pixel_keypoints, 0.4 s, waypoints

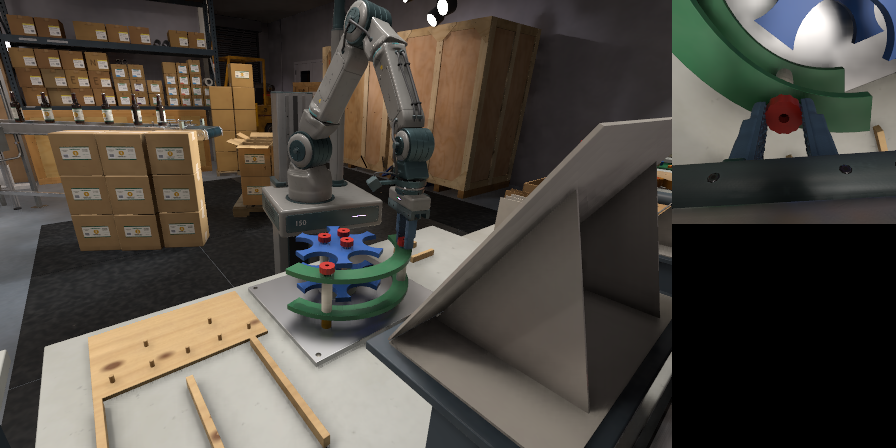R 163 40 801, -1 93 36, -30 -35 89, 29. Base. Camera 470, 2 -93 -36

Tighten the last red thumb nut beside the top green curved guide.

R572450500567525517567520485
